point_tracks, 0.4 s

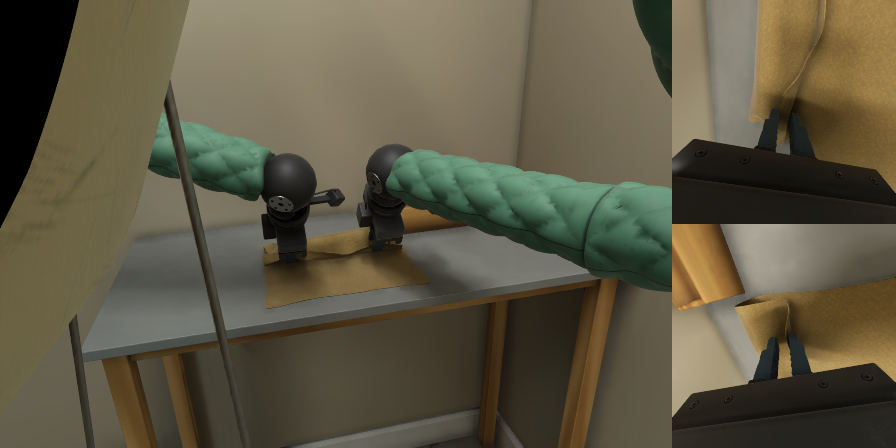R 78 33 909, -7 56 83, 18 82 -54, 16. L -87 52 871, -7 55 83, 18 83 -53, 16. Base. Camera 400, -5 -93 -37
0: (384.2, 203.5, 0.810)
1: (372.7, 232.1, 0.919)
2: (376.9, 247.5, 0.900)
10: (287.6, 214.9, 0.771)
11: (290.0, 259.2, 0.862)
12: (287.6, 242.8, 0.881)
base: (0.000, 0.000, 0.000)

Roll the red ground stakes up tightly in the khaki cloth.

0: (387.3, 203.7, 0.792)
1: (375.2, 232.9, 0.901)
2: (379.5, 248.7, 0.881)
10: (288.1, 214.9, 0.754)
11: (290.6, 260.4, 0.844)
12: (288.2, 243.7, 0.863)
base: (0.000, 0.000, 0.001)
